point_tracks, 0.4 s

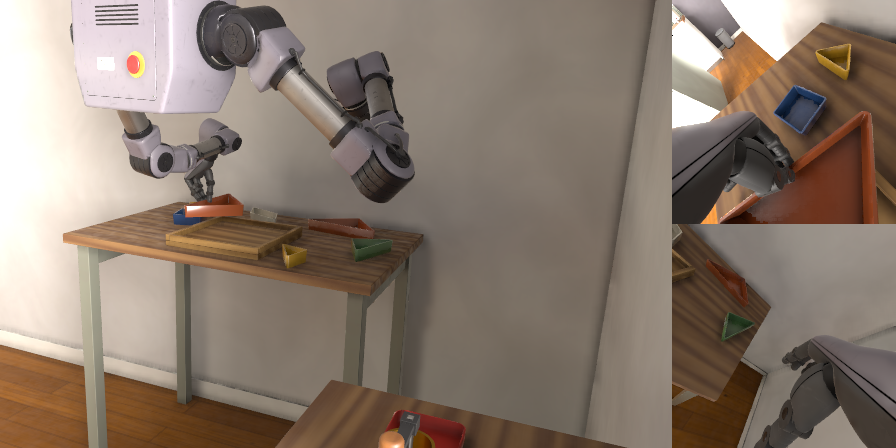R 88 -137 1399, 13 99 7, 52 -13 84, 96, tips 15 -12 123, 26 105 124, 5 106 125, -16 106 122, -40 102 103. L -418 -81 1911, 25 96 9, 88 -19 -43, 0, tips 15 -39 124, 21 -53 125, 5 -53 125, -12 -42 56, -28 -39 51. Base. Camera 489, 5 -97 -23
0: (365.6, 114.8, 1.391)
1: (360.2, 166.6, 1.350)
2: (383.1, 164.4, 1.448)
3: (0.015, -0.012, 0.123)
4: (0.026, 0.105, 0.124)
5: (0.005, 0.106, 0.125)
6: (-0.016, 0.106, 0.122)
7: (-0.040, 0.102, 0.103)
10: (195.9, 162.0, 1.900)
11: (208.6, 197.4, 1.906)
12: (203.7, 198.7, 1.915)
13: (0.015, -0.039, 0.124)
14: (0.021, -0.053, 0.125)
15: (0.005, -0.053, 0.125)
16: (-0.012, -0.042, 0.056)
17: (-0.028, -0.039, 0.051)
base: (0.000, 0.000, 0.000)

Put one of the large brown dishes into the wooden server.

0: (365.7, 114.7, 1.391)
1: (360.3, 166.5, 1.351)
2: (383.2, 164.3, 1.448)
10: (195.8, 161.7, 1.900)
11: (208.6, 197.0, 1.907)
12: (203.8, 198.3, 1.915)
13: (0.020, -0.076, 0.103)
14: (0.019, -0.034, 0.115)
15: (0.005, -0.037, 0.115)
17: (-0.027, -0.039, 0.052)
base: (-0.009, -0.003, -0.002)
